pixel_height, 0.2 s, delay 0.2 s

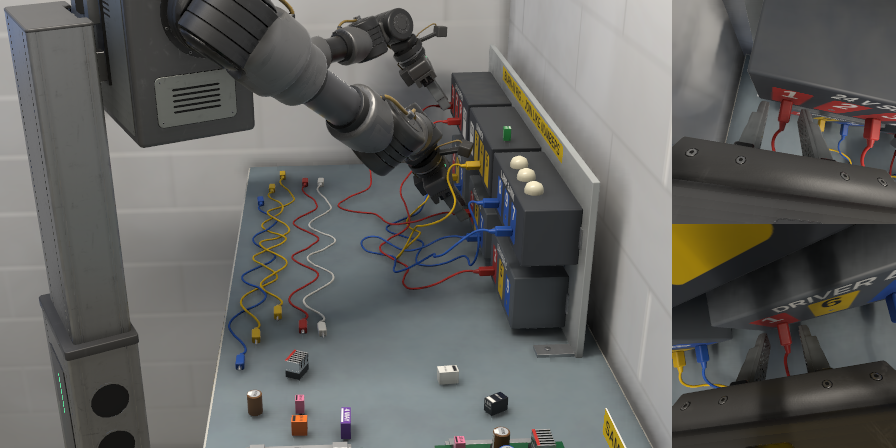R 238 757 1765, 53 82 20, 2 22 -97, 37. L 230 623 2071, 57 82 4, 3 3 -100, 37. Base. Camera 813, -1 41 91, 100 2 0

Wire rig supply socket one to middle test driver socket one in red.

R460207056 L442100190
